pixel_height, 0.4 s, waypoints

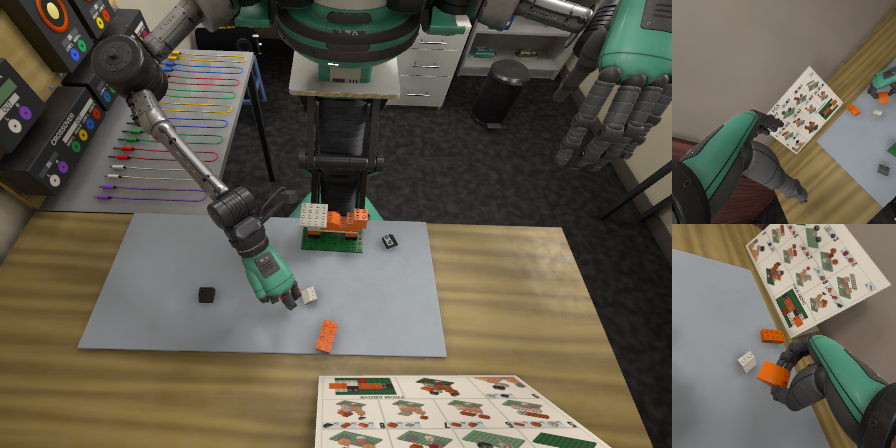R -93 648 233, -2 100 -2, 61 0 -79, 26, tips 15 25 124, 24 66 125, 7 66 125, -10 42 56, -22 42 51. L 288 253 307, 0 100 0, 28 0 96, 96, tips 15 12 123, 21 -106 124, 4 -106 125, -13 -107 122, -28 -104 102. Base. Camera 739, 2 85 53, 100 -3 0

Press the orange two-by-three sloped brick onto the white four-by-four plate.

R287270110501448500485t502522493i499490497m499489496r500500500l500500500 L566121486
